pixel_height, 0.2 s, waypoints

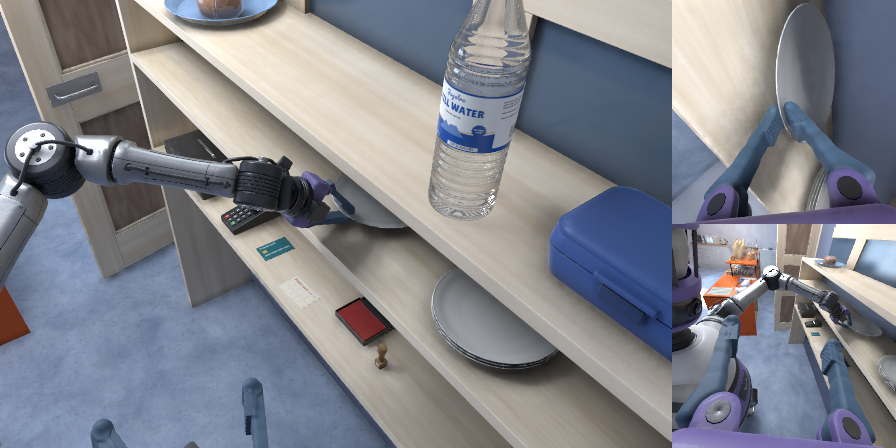R -117 408 233, -45 18 87, 89 17 43, 100. L 20 658 788, 65 62 45, 51 -79 35, 2. Camera 683, 1 66 75, 100 -1 0

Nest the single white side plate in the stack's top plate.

R182418275 L330216025502500497498
